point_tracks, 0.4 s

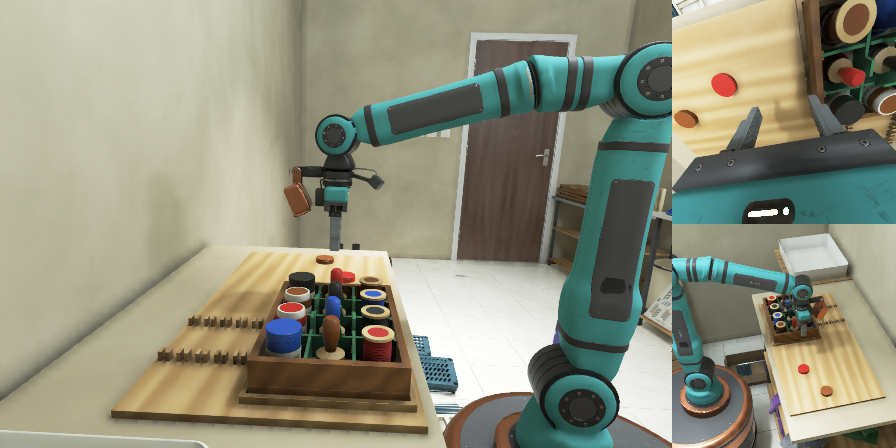R -1 37 891, -3 98 20, -4 19 -98, 66. Camera 366, 3 -98 -21
0: (336.2, 184.8, 0.867)
1: (335.2, 235.5, 0.933)
2: (333.6, 244.7, 0.849)

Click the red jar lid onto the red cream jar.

0: (345.7, 198.9, 0.984)
1: (344.3, 242.7, 1.050)
2: (343.7, 251.9, 0.967)
